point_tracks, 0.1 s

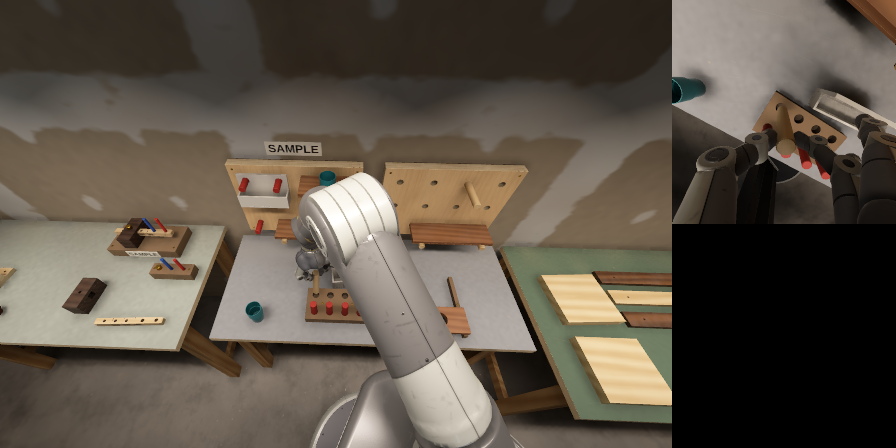R -76 183 944, 0 63 78, 89 -36 29, 17, tips 0 -20 175, 30 100 174, 0 21 177, -30 99 175. Base. Head 28 50. Camera 1046, 0 -64 -77
0: (311.9, 255.9, 0.850)
1: (309.4, 275.4, 0.938)
2: (318.8, 271.1, 0.949)
3: (0.000, -0.020, 0.175)
4: (0.030, 0.100, 0.174)
5: (0.000, 0.021, 0.177)
6: (-0.030, 0.099, 0.175)
base: (0.000, 0.000, 0.000)
head: (0.488, 0.874)

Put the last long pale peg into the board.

0: (320.9, 252.7, 0.828)
1: (318.8, 270.2, 0.923)
2: (324.7, 267.6, 0.929)
3: (0.000, 0.008, 0.161)
4: (0.030, 0.099, 0.175)
5: (0.000, -0.023, 0.152)
6: (-0.030, 0.096, 0.176)
